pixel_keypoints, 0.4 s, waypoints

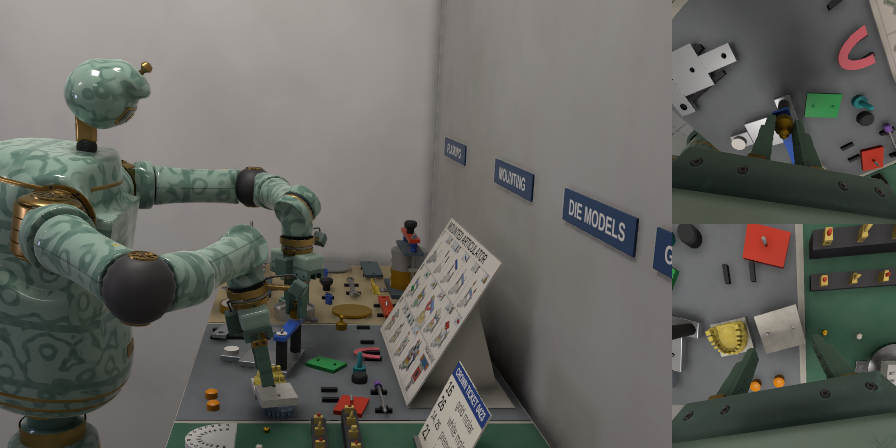R -122 246 1323, 17 96 23, 22 19 -96, 73. L -80 173 1586, -2 98 19, 71 15 -69, 24. Base. Camera 1426, 3 -98 -19

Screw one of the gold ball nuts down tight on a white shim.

R414616500 L460540499458630499461623500 B500500500
